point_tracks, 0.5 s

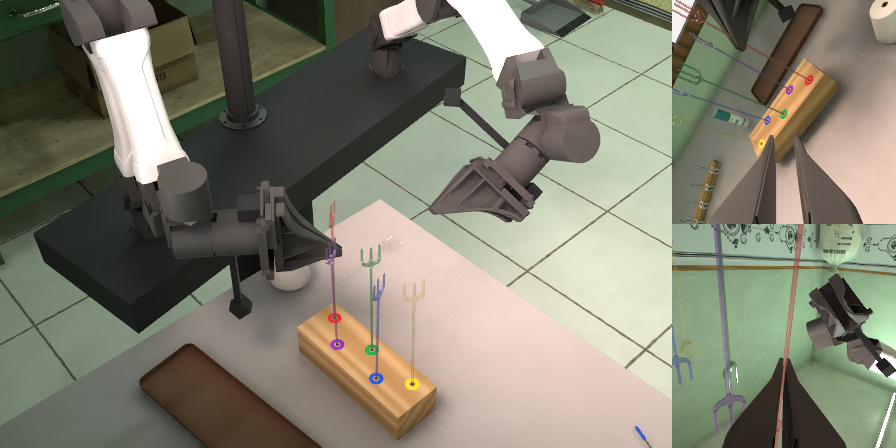R -4 35 995, 100 -6 4, -7 -69 72, 2. L 139 -25 1064, -67 73 -10, -13 2 99, 15. Camera 874, -3 -74 -67
0: (237.4, 256.1, 0.990)
1: (332.3, 256.7, 0.987)
2: (331.2, 244.5, 1.003)
10: (494.9, 141.3, 1.075)
11: (434.0, 205.3, 1.081)
12: (440.6, 204.3, 1.046)

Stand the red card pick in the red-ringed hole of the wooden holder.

0: (238.4, 264.7, 1.003)
1: (332.0, 264.7, 0.999)
2: (331.1, 253.6, 1.014)
10: (494.8, 141.2, 1.076)
11: (434.0, 205.3, 1.081)
12: (440.6, 204.3, 1.046)
